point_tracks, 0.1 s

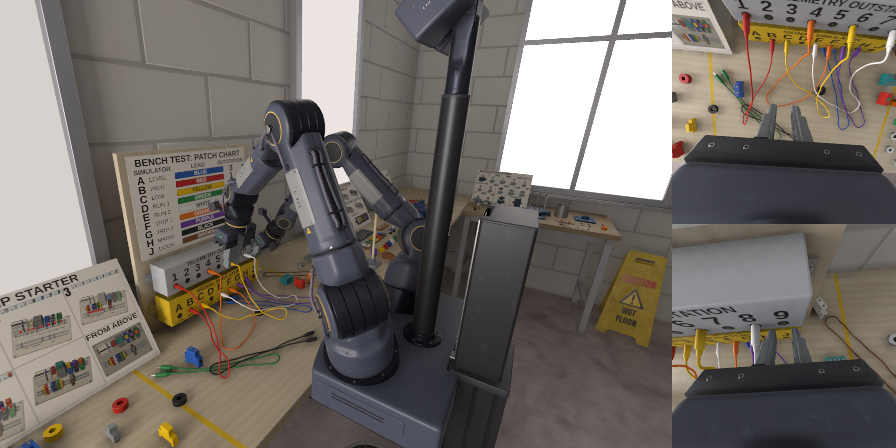R -299 108 1239, -59 59 55, 51 -25 82, 21. L -302 109 949, -26 86 43, 51 -26 82, 21. Base. Camera 679, 4 -95 -32
0: (271.0, 233.2, 1.174)
1: (251.8, 253.3, 1.223)
2: (259.5, 249.8, 1.256)
10: (236.0, 224.9, 0.897)
11: (235.9, 258.2, 0.966)
12: (225.0, 263.1, 0.932)
base: (0.000, 0.000, 0.000)

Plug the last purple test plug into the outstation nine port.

0: (271.8, 232.6, 1.172)
1: (252.0, 253.0, 1.218)
2: (260.6, 249.0, 1.256)
10: (236.0, 224.9, 0.897)
11: (235.8, 258.2, 0.966)
12: (225.0, 263.1, 0.933)
